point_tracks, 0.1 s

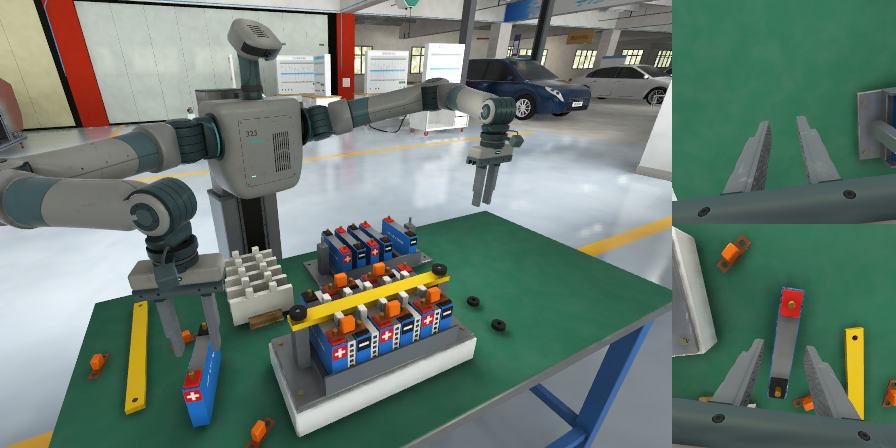R -242 210 571, 1 91 42, -98 9 -16, 50. L 442 -70 991, 1 91 42, -91 19 -38, 32. Base. Camera 538, -2 -91 -42
0: (182.5, 286.4, 0.520)
1: (217.6, 340.0, 0.576)
2: (175.7, 346.0, 0.565)
10: (487.8, 160.9, 0.940)
11: (474.2, 201.3, 0.981)
12: (486.8, 198.5, 1.001)
base: (0.000, 0.000, 0.000)

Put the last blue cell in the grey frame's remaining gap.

0: (186.2, 300.3, 0.531)
1: (220.3, 351.6, 0.588)
2: (179.3, 357.7, 0.576)
